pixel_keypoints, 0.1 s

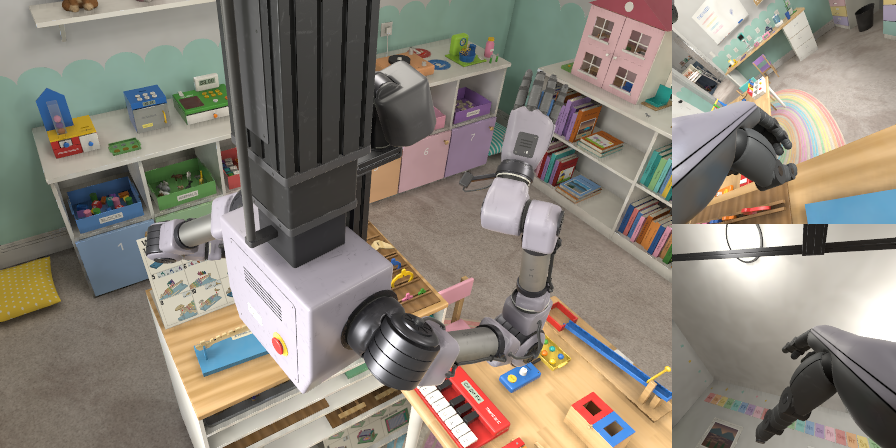R 357 -222 1031, 39 -61 69, 2 -75 -67, 96, tips 15 -12 123, 26 105 124, 5 106 125, -16 106 122, -40 102 103. L -93 275 1593, -2 78 63, -64 -49 59, 20, tips 15 -29 124, 22 -64 125, 5 -64 125, -11 -40 66, -27 -37 59. Base. Camera 1388, 2 -77 -64

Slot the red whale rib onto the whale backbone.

R678370500t500500500i500500500r500500500 L466596500462633502472647498t500502501i500497501m500501499r500500500l500500500
